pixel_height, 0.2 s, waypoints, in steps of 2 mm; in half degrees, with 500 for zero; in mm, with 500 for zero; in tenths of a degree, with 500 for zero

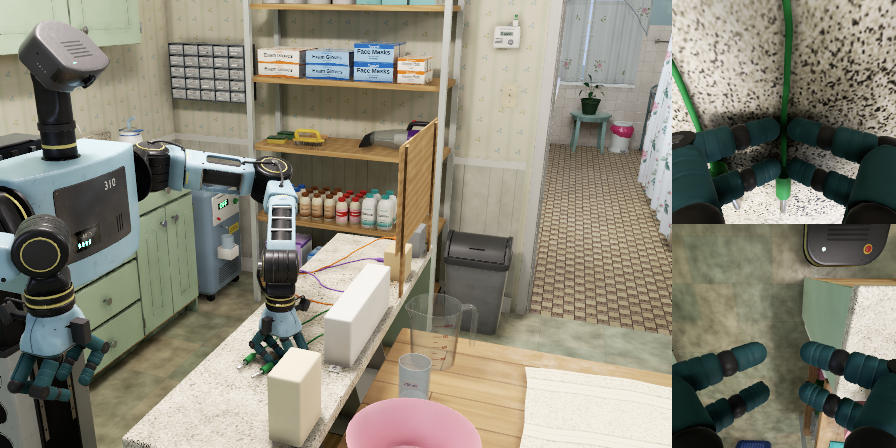R -368 512 744, 0 100 0, 33 0 94, 22, tips 19 -20 109, 19 19 109, -19 19 109, -19 -19 109. L -111 710 1140, -3 100 -5, 81 -1 -59, 4, tips 19 10 108, 19 -11 108, -19 -10 109, -19 10 109. Base. Camera 1563, 0 33 94, 100 -1 0

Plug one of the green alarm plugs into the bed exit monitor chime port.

R064394526500500500501t500500500i500500500m500500500r500500500 L278366425500500501496t500496501i500504501m500501500r500499500
